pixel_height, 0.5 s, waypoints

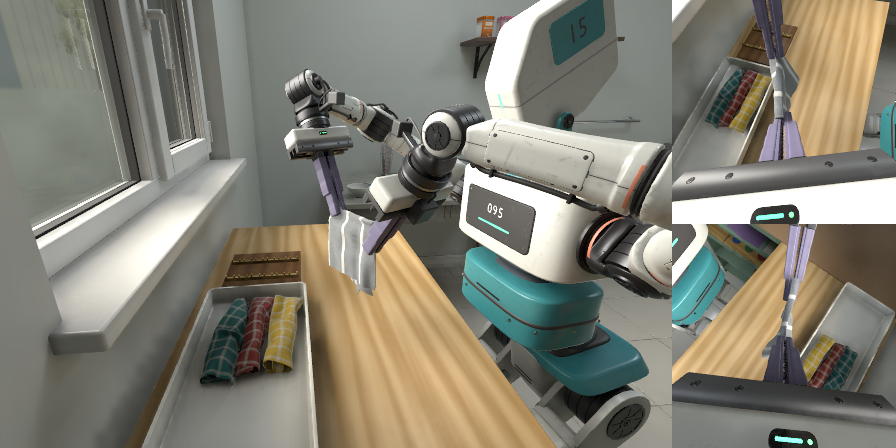R 0 219 685, 26 88 -40, -84 0 -55, 3. L 62 257 588, -32 81 49, 83 0 55, 4. Base. Camera 485, -1 34 94, 100 1 0

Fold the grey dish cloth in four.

R330211262501475500498 L374244224500476500499 B500500500
